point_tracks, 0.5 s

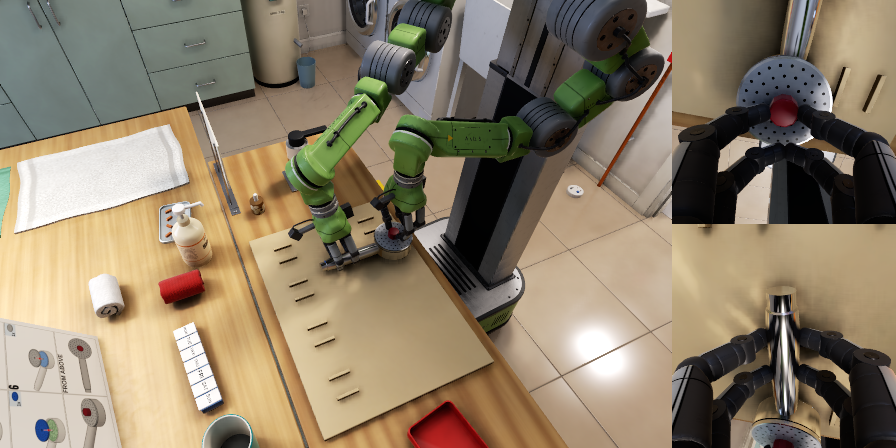R 17 75 991, 27 71 65, -37 -55 75, 21, tips 19 -19 146, 18 18 146, -18 18 146, -18 -17 146. L 149 6 1002, 1 66 75, -55 -62 56, 20, tips 19 17 147, 18 -18 146, -18 -5 142, -18 7 142. Camera 825, -2 -66 -75
0: (328.1, 218.2, 0.913)
1: (346.1, 261.3, 0.976)
2: (339.2, 250.5, 1.007)
3: (0.019, -0.019, 0.146)
4: (0.018, 0.018, 0.146)
5: (-0.018, 0.018, 0.146)
6: (-0.018, -0.017, 0.146)
10: (405.0, 188.4, 0.912)
11: (393.9, 220.5, 1.013)
12: (404.7, 231.2, 0.991)
13: (0.019, 0.017, 0.147)
14: (0.018, -0.018, 0.146)
15: (-0.018, -0.005, 0.142)
16: (-0.018, 0.007, 0.142)

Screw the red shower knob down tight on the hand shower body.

0: (328.2, 218.2, 0.913)
1: (344.8, 259.4, 0.981)
2: (340.4, 252.4, 1.001)
3: (0.018, 0.005, 0.135)
4: (0.019, -0.015, 0.127)
5: (-0.017, -0.014, 0.129)
6: (-0.017, 0.014, 0.130)
10: (406.2, 195.6, 0.899)
11: (402.6, 229.2, 0.996)
12: (397.8, 236.4, 0.982)
13: (0.018, 0.001, 0.140)
14: (0.018, 0.004, 0.137)
15: (-0.018, 0.006, 0.137)
16: (-0.018, -0.004, 0.138)
